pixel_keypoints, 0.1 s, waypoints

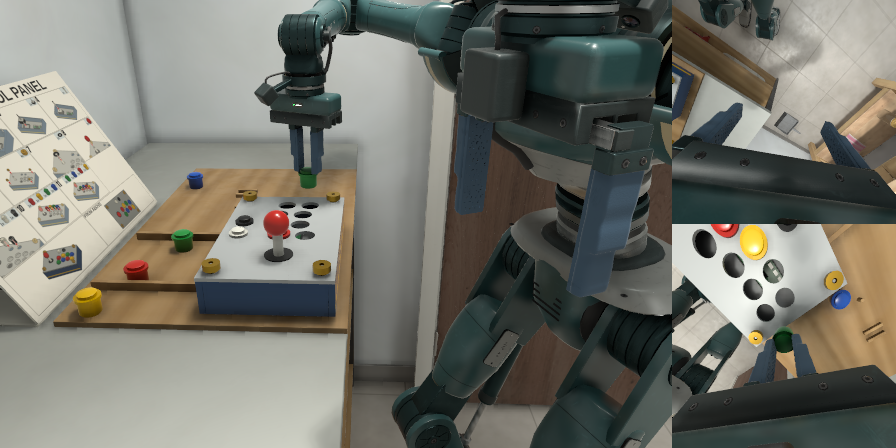R -48 -101 878, 1 91 42, -89 -18 42, 24. L 121 3 336, 1 91 42, 32 39 -86, 110. Base. Camera 401, -1 -91 -42

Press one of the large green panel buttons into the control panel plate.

R445308434454422443444419433 L712215500 B500500500
